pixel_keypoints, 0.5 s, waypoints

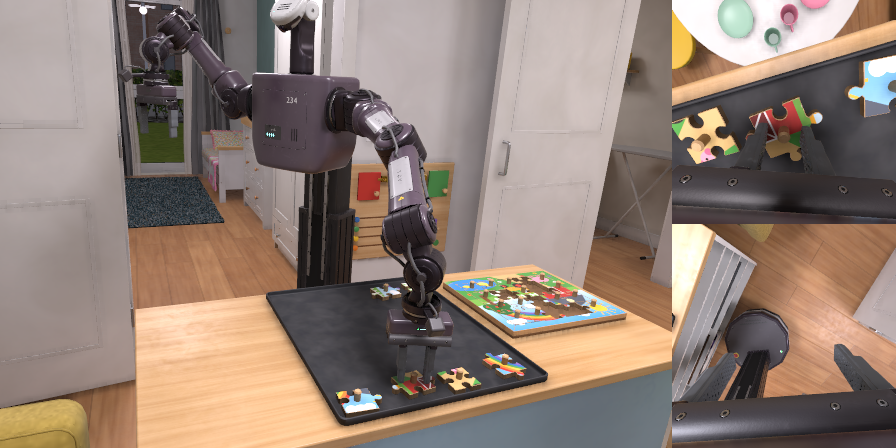R -487 -255 1365, -5 96 28, -84 -19 51, 110. L 143 278 917, -5 96 28, -100 -5 -2, 36. Base. Camera 547, 5 -96 -28

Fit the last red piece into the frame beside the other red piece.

R320293501339364500308357500 L583635499571723500581723499 B500500500
